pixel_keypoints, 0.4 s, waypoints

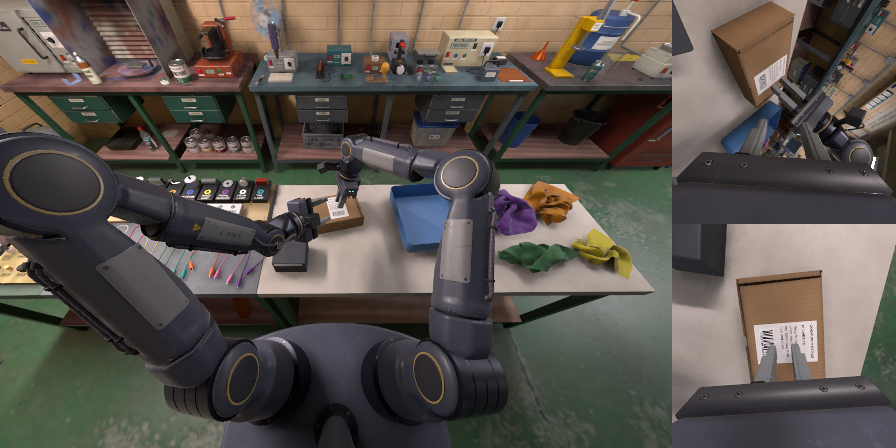R 13 -78 800, -20 61 76, -23 -79 57, 20. L -34 -42 667, 56 -33 76, -15 -94 -30, 48. Base. Head 0 54. Camera 689, 0 -59 -81

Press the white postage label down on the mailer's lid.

R513443495506486495503474495 L459494484485455483489494489 B500500500 E499500
